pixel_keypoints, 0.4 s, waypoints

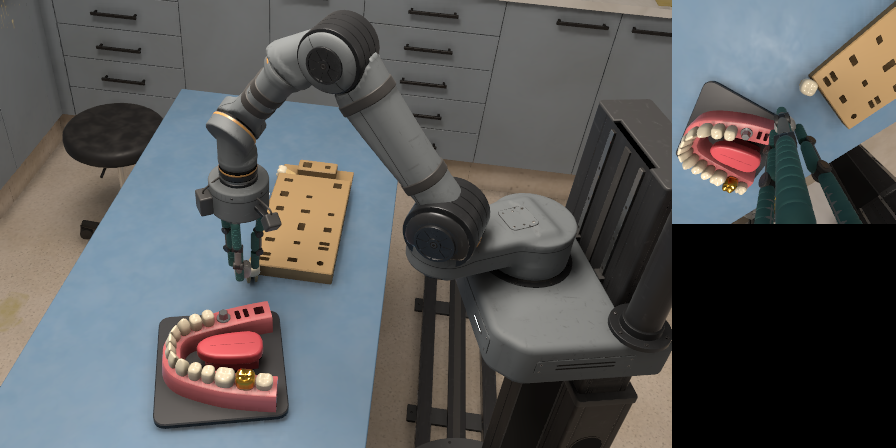R -170 74 1317, -5 76 64, 10 -64 76, 32. Base. Camera 1869, 5 -77 -64

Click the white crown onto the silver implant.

R385530458386613469389601452
